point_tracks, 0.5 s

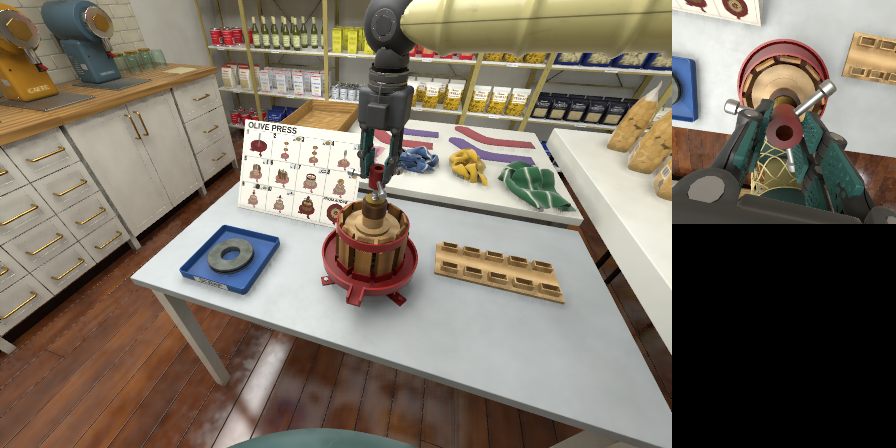R 84 -112 546, 0 77 64, 90 27 -33, 33. Head 11 40. Camera 1353, 0 -77 -64
0: (384.4, 102.8, 0.470)
1: (365.0, 163.6, 0.555)
2: (390.7, 169.2, 0.537)
head: (0.186, 0.698)

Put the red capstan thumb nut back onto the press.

0: (383.3, 110.9, 0.479)
1: (371.8, 171.2, 0.559)
2: (382.0, 173.4, 0.552)
head: (0.189, 0.696)
